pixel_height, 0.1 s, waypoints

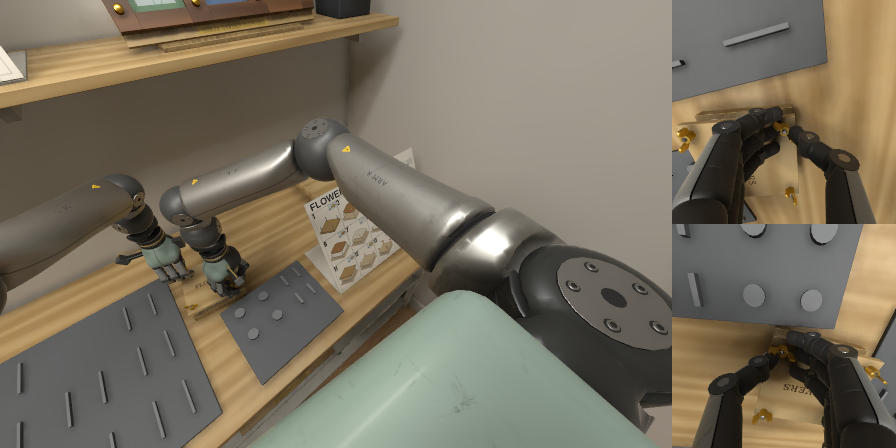R -285 630 329, -1 100 0, -62 -1 -78, 16, tips 0 -14 144, 23 12 146, 0 19 147, -23 12 146. L -449 628 366, 0 100 0, -38 0 93, 9, tips 0 15 144, 23 -11 146, 0 -12 147, -23 -11 145. Base. Head -34 49. Camera 696, 0 75 66, 100 0 0

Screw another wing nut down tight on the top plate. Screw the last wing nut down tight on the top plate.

R235283060500499499485t500503499i500500500m500494499r500500500 L181270068500517500491t500497499i500500500m500503499r500500500 B500500500 E501500
